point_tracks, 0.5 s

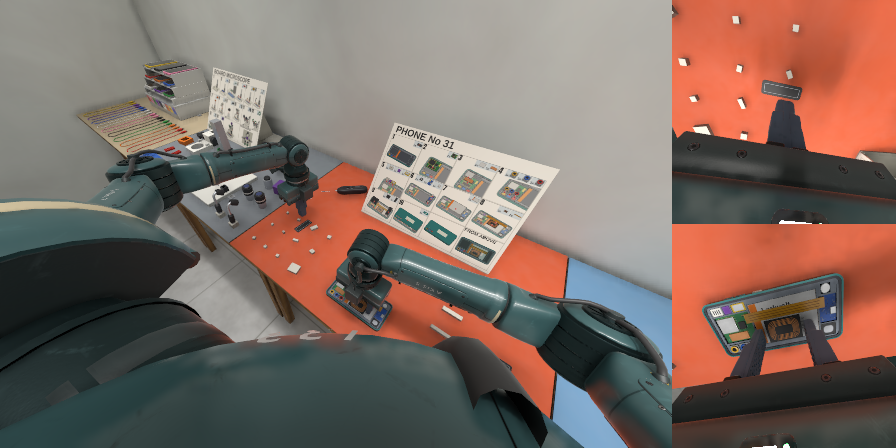R 57 189 552, 0 68 73, 79 45 -41, 48. L -107 -39 713, 0 68 73, 71 -52 49, 0. Base. Head 28 47. Camera 559, 0 -68 -73
0: (362.9, 275.3, 0.464)
1: (346.9, 292.4, 0.566)
2: (370.3, 308.8, 0.538)
10: (296.6, 179.3, 0.626)
11: (303.7, 209.1, 0.718)
12: (298.7, 212.2, 0.709)
base: (0.000, 0.000, 0.000)
head: (0.494, 0.820)

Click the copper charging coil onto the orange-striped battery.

0: (363.0, 275.3, 0.465)
1: (354.8, 297.9, 0.557)
2: (361.8, 302.8, 0.548)
10: (296.6, 179.3, 0.626)
11: (303.6, 209.2, 0.718)
12: (298.7, 212.3, 0.709)
